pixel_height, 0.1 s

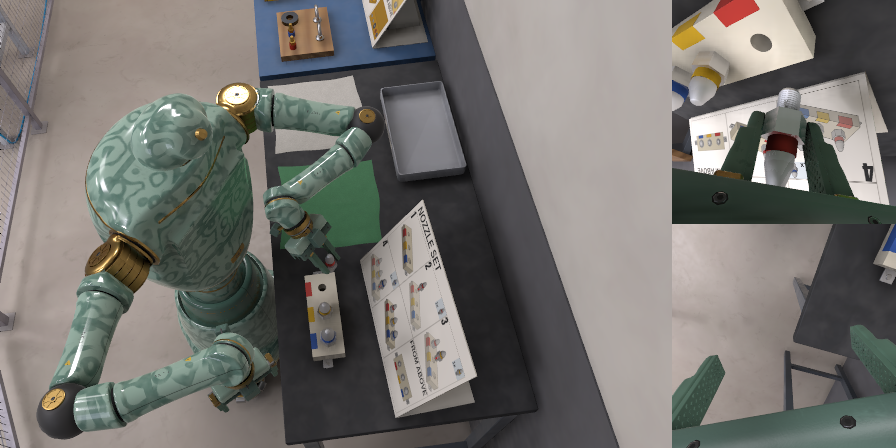R -232 1187 294, 0 100 1, 80 0 60, 110. L -71 1281 624, 50 79 -35, 56 1 83, 34. Base. Camera 1402, -4 87 50, 100 4 0

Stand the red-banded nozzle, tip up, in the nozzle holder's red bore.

R248387215500500500500 L321273107500500500490 B500500500
